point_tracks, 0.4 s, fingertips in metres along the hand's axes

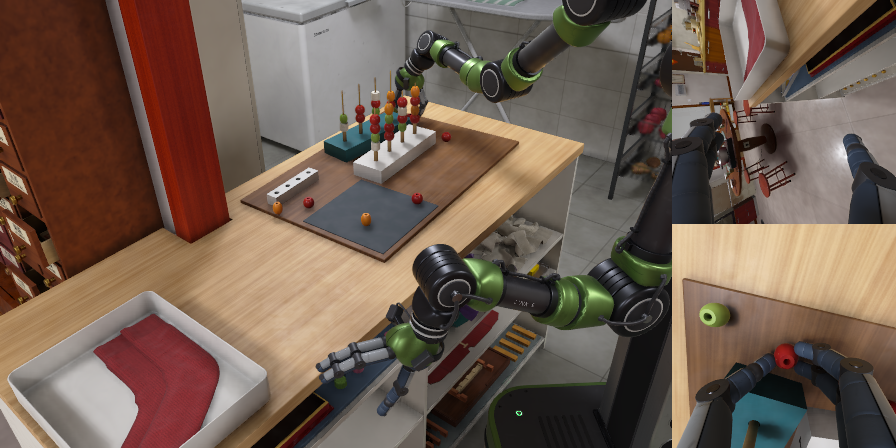R 232 -346 1959, 6 83 56, 93 15 -32, 18, tips 0 -17 145, 12 19 146, -12 18 146. L 33 259 971, -74 64 20, 63 55 55, 126, tips 0 75 145, 12 -74 147, -12 -74 147. Base. Camera 861, -6 -83 -56
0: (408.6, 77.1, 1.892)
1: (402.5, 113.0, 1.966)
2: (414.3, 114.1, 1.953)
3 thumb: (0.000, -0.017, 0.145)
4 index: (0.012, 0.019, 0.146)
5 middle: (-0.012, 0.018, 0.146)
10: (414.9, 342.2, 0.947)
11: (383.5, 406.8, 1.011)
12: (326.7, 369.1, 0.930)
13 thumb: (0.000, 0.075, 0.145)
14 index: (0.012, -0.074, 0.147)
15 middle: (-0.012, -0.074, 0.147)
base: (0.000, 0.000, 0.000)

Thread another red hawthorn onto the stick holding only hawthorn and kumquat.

0: (412.2, 56.1, 1.839)
1: (408.0, 94.0, 1.910)
2: (415.6, 94.6, 1.902)
3 thumb: (0.000, -0.011, 0.143)
4 index: (0.012, 0.014, 0.145)
5 middle: (-0.012, 0.014, 0.145)
10: (414.8, 342.3, 0.947)
11: (383.4, 406.8, 1.011)
12: (326.6, 369.2, 0.930)
